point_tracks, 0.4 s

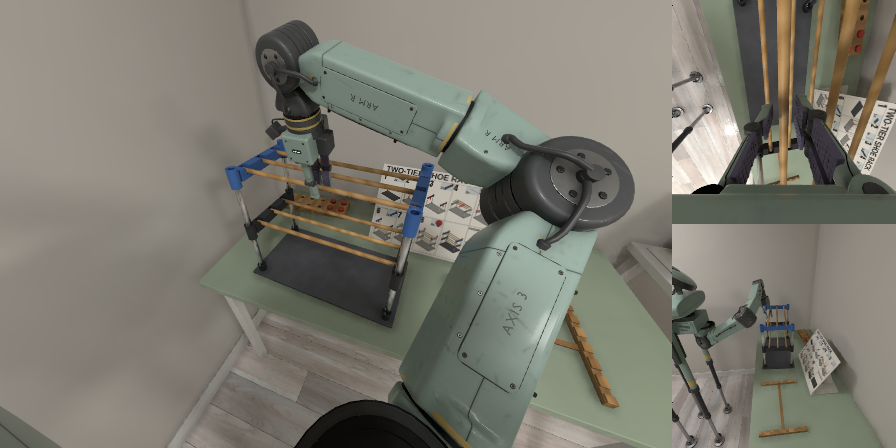R -40 -87 509, 10 59 80, 39 -76 52, 28. Base. Camera 625, 0 -77 -64
0: (306.8, 137.3, 0.413)
1: (312.7, 192.1, 0.497)
2: (321.9, 177.8, 0.522)
base: (0.000, 0.000, 0.000)

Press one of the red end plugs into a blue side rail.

0: (306.2, 130.9, 0.406)
1: (311.8, 188.4, 0.488)
2: (322.2, 172.5, 0.516)
